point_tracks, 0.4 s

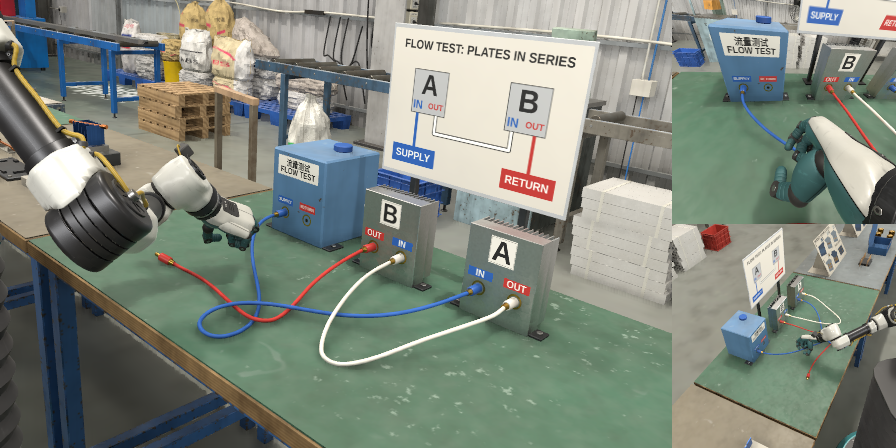R -214 35 1285, -23 64 73, 94 -6 35, 15, tips 17 26 106, 17 67 107, 6 44 74, -10 40 66, -21 39 59. Base. Camera 1347, 7 -94 -33
0: (234.5, 200.5, 1.197)
1: (218.6, 241.3, 1.279)
2: (235.9, 240.1, 1.291)
3: (0.017, 0.026, 0.106)
4: (0.017, 0.067, 0.107)
5: (0.006, 0.044, 0.074)
6: (-0.010, 0.040, 0.066)
7: (-0.021, 0.039, 0.059)
base: (0.000, 0.000, 0.000)

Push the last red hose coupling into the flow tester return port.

0: (203.7, 212.3, 1.181)
1: (180.2, 254.0, 1.251)
2: (196.9, 250.9, 1.272)
4: (0.017, 0.067, 0.108)
5: (0.006, 0.043, 0.074)
6: (-0.010, 0.040, 0.065)
7: (-0.022, 0.039, 0.059)
